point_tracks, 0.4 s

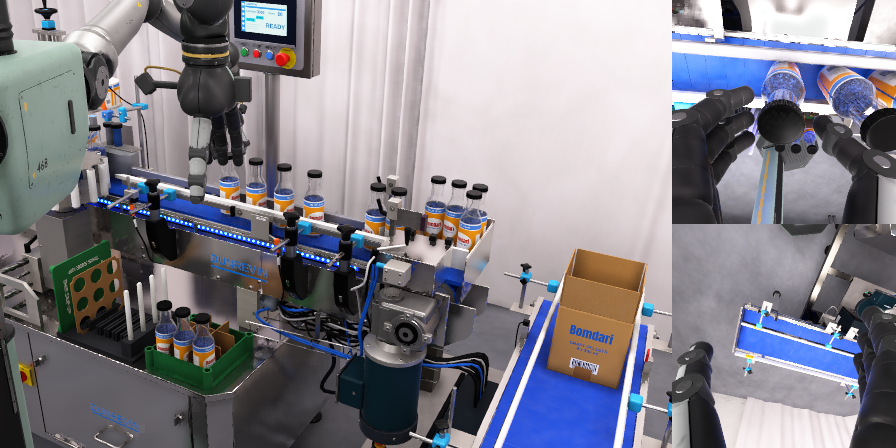R -172 -72 905, -4 91 41, 6 -41 91, 126, tips 0 -75 145, 23 74 147, 0 74 147, -23 74 147. L -313 -206 1938, -4 90 44, 89 23 -39, 52, tips 0 35 145, 23 -34 147, 0 -34 146, -23 -34 147. Base. Camera 1146, 4 -91 -40
0: (206.2, 83.2, 0.856)
1: (196.3, 189.6, 0.839)
2: (221.6, 154.0, 0.972)
3: (0.000, -0.075, 0.145)
4: (0.023, 0.074, 0.147)
5: (0.000, 0.074, 0.147)
6: (-0.023, 0.074, 0.147)
10: (227.3, 113.5, 1.886)
11: (238.7, 155.4, 1.924)
12: (218.4, 150.8, 1.952)
13: (0.000, 0.035, 0.145)
14: (0.023, -0.034, 0.147)
15: (0.000, -0.034, 0.146)
16: (-0.023, -0.034, 0.147)
base: (0.000, 0.000, 0.000)

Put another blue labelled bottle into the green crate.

0: (206.1, 83.2, 0.856)
1: (196.4, 189.7, 0.839)
2: (221.7, 153.9, 0.972)
10: (227.3, 113.6, 1.887)
11: (237.7, 155.3, 1.927)
12: (219.6, 151.1, 1.952)
13: (0.000, 0.030, 0.145)
14: (0.023, -0.029, 0.147)
15: (0.000, -0.029, 0.146)
16: (-0.023, -0.029, 0.147)
